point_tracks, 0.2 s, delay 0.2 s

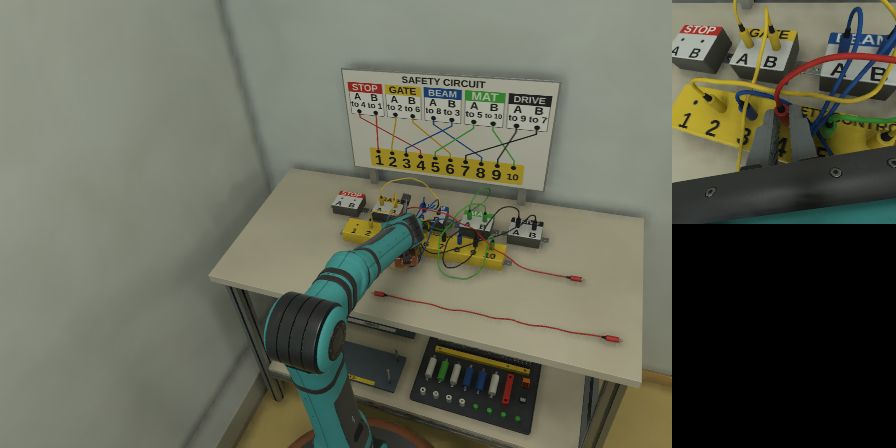R 191 7 1594, 6 -6 100, 99 -12 -6, 13. Base. Camera 1150, -14 -74 -66
0: (401.3, 228.2, 1.474)
1: (393.2, 225.9, 1.595)
2: (404.0, 224.6, 1.593)
base: (0.000, 0.000, 0.000)

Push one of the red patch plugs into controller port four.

0: (401.0, 230.3, 1.480)
1: (394.9, 227.7, 1.600)
2: (401.7, 226.9, 1.598)
